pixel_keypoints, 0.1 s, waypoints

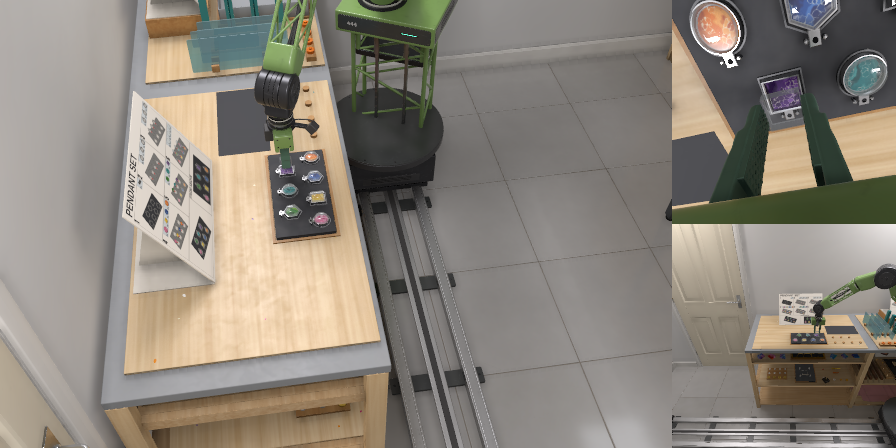R -132 -163 1881, 3 66 75, 14 75 -65, 30. Base. Camera 1359, -3 -66 -75

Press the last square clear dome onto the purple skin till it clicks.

R445360504448403503450419505 B500500500
